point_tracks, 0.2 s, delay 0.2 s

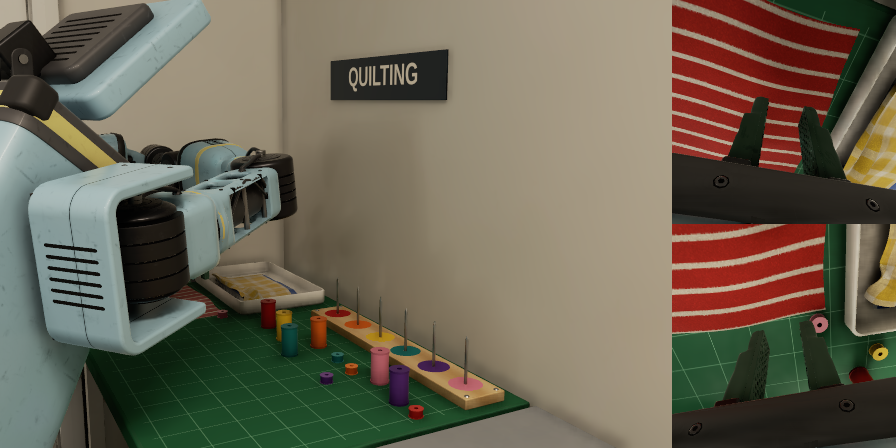R -273 98 1382, 6 98 20, 83 -16 53, 28. L -361 74 1518, 4 98 20, 84 -14 52, 28. Base. Camera 418, 0 -99 -17
0: (188.3, 213.1, 1.358)
1: (182.8, 276.0, 1.369)
2: (205.8, 271.2, 1.394)
10: (161.0, 202.3, 1.494)
11: (176.9, 255.7, 1.530)
12: (155.3, 259.5, 1.506)
base: (0.000, 0.000, 0.000)

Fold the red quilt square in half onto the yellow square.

0: (189.6, 213.7, 1.360)
1: (184.0, 276.5, 1.371)
2: (207.0, 271.7, 1.396)
10: (162.1, 202.9, 1.496)
11: (177.8, 256.3, 1.532)
12: (156.3, 260.0, 1.507)
base: (-0.026, 0.004, 0.021)
